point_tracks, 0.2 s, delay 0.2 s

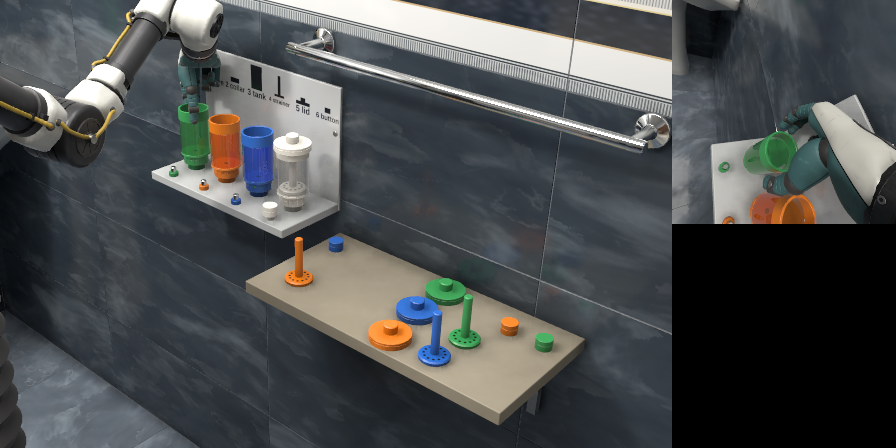R -267 -216 1665, -2 89 45, -19 -45 87, 72, tips 15 3 124, 24 89 125, 6 90 126, -10 42 59, -22 41 53. Base. Camera 760, 2 -89 -46
0: (188.2, 44.2, 1.611)
1: (193.0, 115.8, 1.625)
2: (190.8, 99.3, 1.705)
3: (0.015, 0.003, 0.124)
4: (0.024, 0.089, 0.125)
5: (0.006, 0.090, 0.126)
6: (-0.010, 0.042, 0.059)
7: (-0.022, 0.041, 0.053)
base: (0.000, 0.000, 0.000)

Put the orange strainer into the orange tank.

0: (188.1, 31.3, 1.597)
1: (192.5, 102.8, 1.615)
2: (190.8, 88.4, 1.688)
3: (0.015, 0.010, 0.124)
4: (0.024, 0.083, 0.125)
5: (0.006, 0.084, 0.125)
6: (-0.010, 0.040, 0.066)
7: (-0.022, 0.039, 0.060)
